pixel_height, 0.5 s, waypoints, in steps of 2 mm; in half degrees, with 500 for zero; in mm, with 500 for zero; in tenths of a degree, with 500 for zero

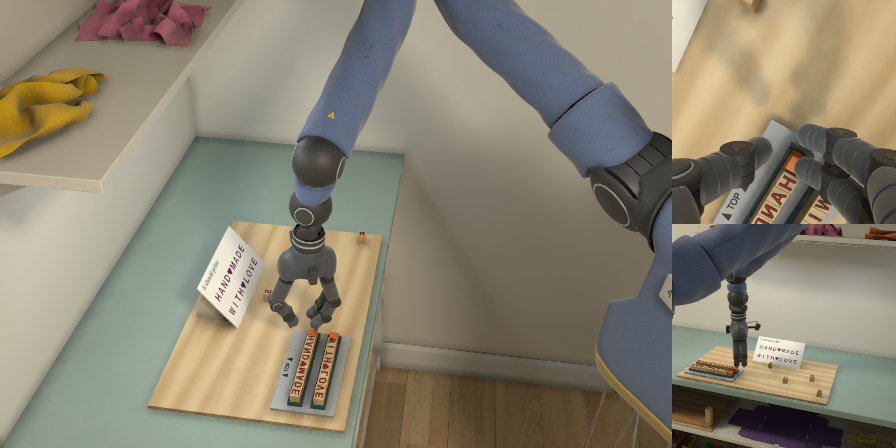R -54 1056 1218, -6 100 3, 96 5 29, 19, tips 0 -21 177, 15 20 178, -15 20 178. Base. Camera 1920, 0 57 82, 100 -1 0

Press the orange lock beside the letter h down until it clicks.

R303321425500500500501t500500500i500500500m500500500
